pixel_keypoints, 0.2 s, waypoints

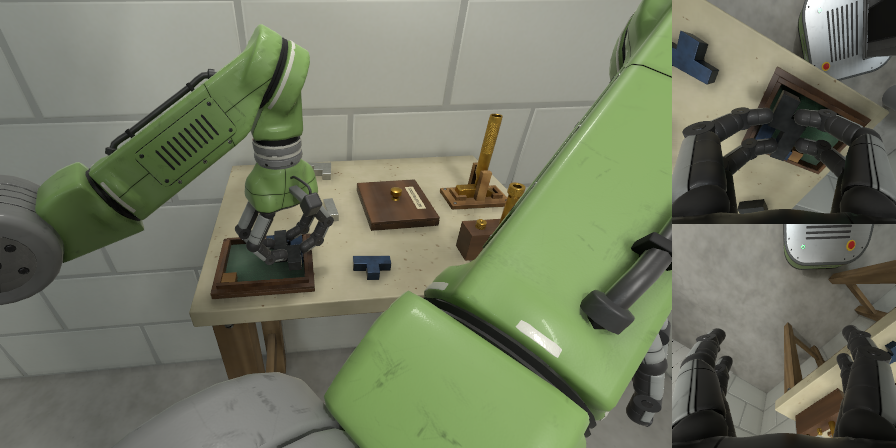R 195 108 326, 0 82 58, -76 -38 53, 126, tips 18 -74 147, 18 74 147, -18 74 147, -18 -74 147. L -72 39 535, 0 81 58, -84 31 -44, 20, tips 19 17 129, 18 -19 131, -18 -14 130, -18 21 132. Base. Camera 383, 0 -81 -58

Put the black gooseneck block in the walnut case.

R766520501 L445433500445542506460534494t500498499i500513493m500506497r500485491 B500500500
